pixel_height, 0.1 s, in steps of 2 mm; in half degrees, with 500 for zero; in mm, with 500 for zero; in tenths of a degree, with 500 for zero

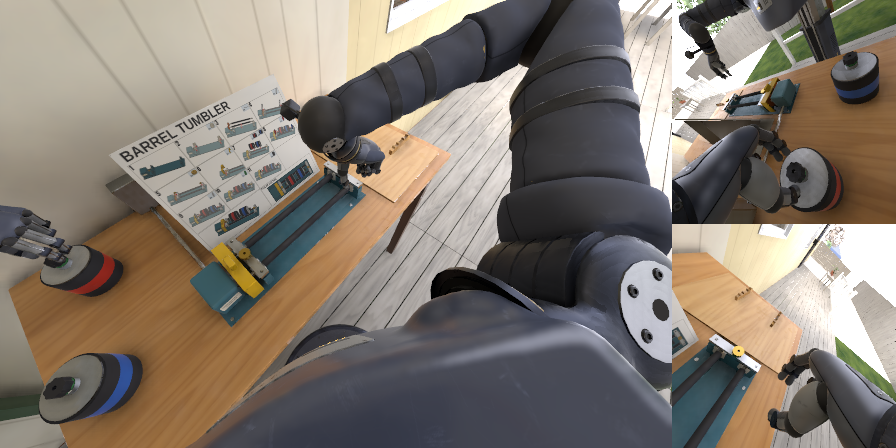R 43 391 369, 0 100 0, 67 0 74, 42, tips 15 18 124, 23 75 125, 6 75 125, -10 40 66, -22 39 60. L -603 429 190, -1 100 0, -100 -1 -3, 42, tips 15 -18 125, 24 -76 125, 6 -75 125, -10 -40 66, -22 -39 59. Base. Camera 1407, 0 85 52, 100 0 0

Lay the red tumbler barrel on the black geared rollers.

R353176508500500500499t500500500i500501501m500500500r500500499l500500499 L043253490500500500499t500500500i500499500m500500500r500500500l500500499
